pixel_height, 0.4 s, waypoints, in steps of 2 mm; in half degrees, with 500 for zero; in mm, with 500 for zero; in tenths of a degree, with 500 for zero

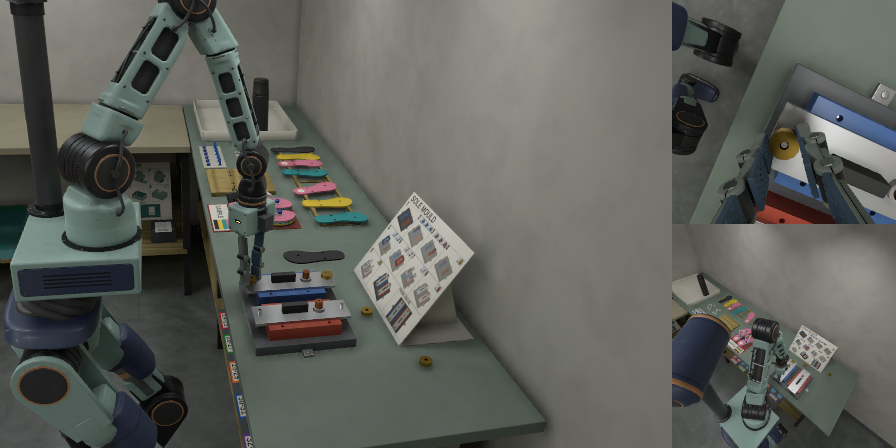R -143 741 1314, 0 100 1, 56 -1 83, 26. Base. Camera 1559, 3 41 91, 100 -8 0

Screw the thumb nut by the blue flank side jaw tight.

R250273409499592499496 B500500500
